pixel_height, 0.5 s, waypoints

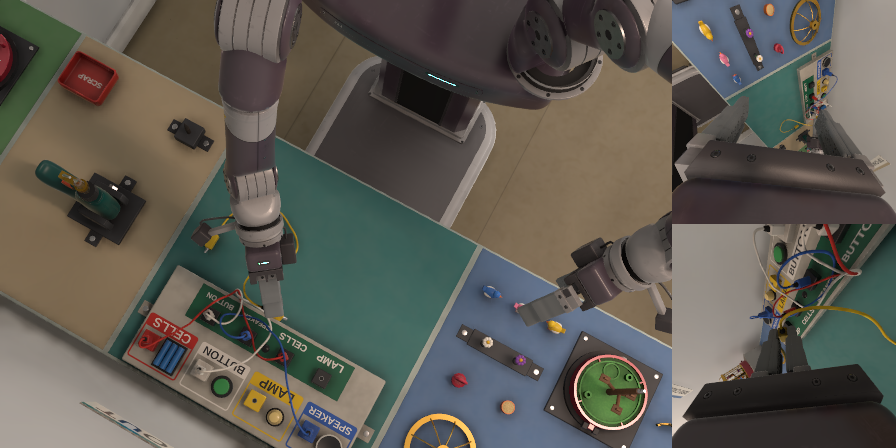R -89 1249 141, 11 67 -74, -10 75 66, 12. L 303 1127 136, -53 82 -22, -68 -57 -46, 94. Base. Camera 1385, 1 98 21, 100 -1 0

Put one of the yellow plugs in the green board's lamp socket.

R293332138483425567488 L548298258 B500500500
